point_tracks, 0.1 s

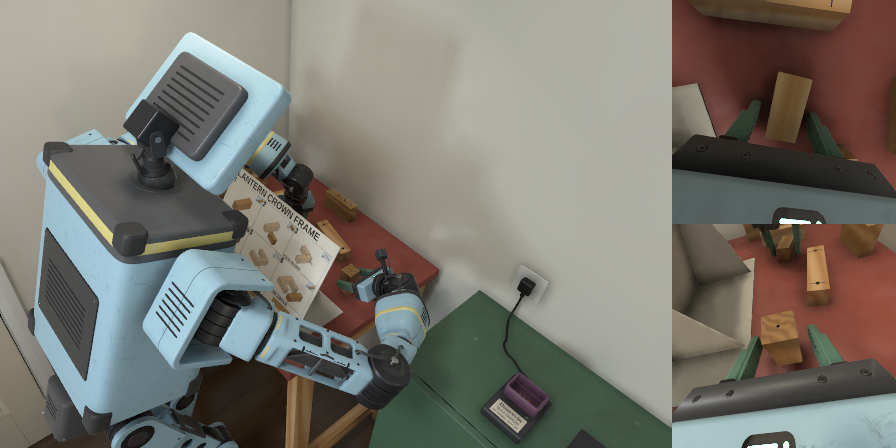R 41 150 1411, -62 -7 78, 74 -39 55, 64. L -142 -7 1610, -17 57 80, 94 -16 31, 64. Base. Camera 1072, 8 -76 -65
0: (379.6, 284.2, 1.317)
1: (338.7, 283.9, 1.388)
2: (360.6, 270.3, 1.434)
10: (294.2, 197.8, 1.513)
11: (303.0, 218.7, 1.623)
12: (277.4, 223.0, 1.596)
base: (0.000, 0.000, 0.000)

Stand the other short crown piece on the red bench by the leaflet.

0: (379.6, 284.2, 1.317)
1: (338.7, 283.9, 1.387)
2: (360.6, 270.3, 1.434)
10: (294.0, 198.2, 1.515)
11: (302.9, 219.0, 1.625)
12: (277.3, 223.4, 1.598)
